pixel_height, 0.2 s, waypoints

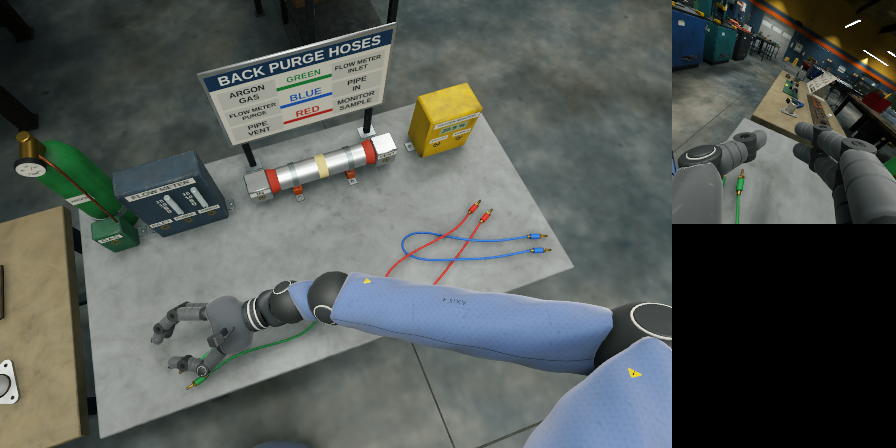R -329 785 70, -91 31 -26, -37 -39 84, 34, tips 0 -33 177, 15 23 178, -15 23 178. Base. Camera 992, -1 92 38, 100 1 0

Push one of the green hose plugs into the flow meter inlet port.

R190359162502505501487t500509500i500497500m500497500 B500500500
